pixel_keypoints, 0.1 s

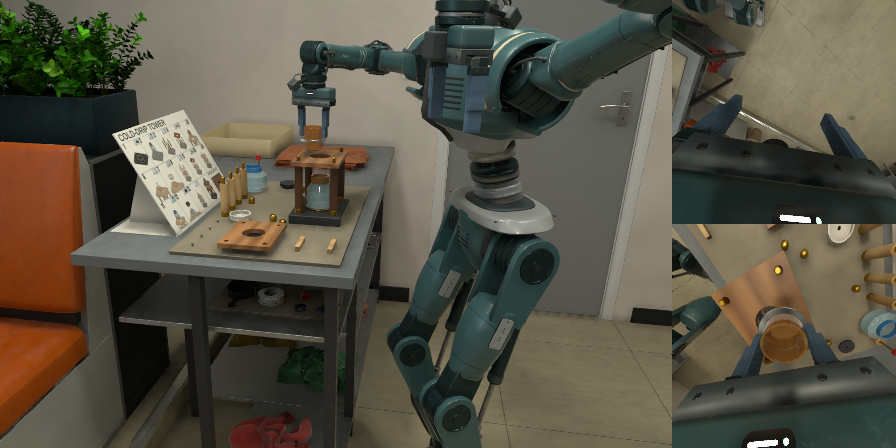R -62 -252 1532, -2 94 34, -92 -15 35, 55. L 164 -151 784, -2 94 34, 23 33 -91, 110. Base. Camera 534, 2 -94 -34

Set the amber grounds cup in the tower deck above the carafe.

R483301496494370496472367496 L622204500 B500500500
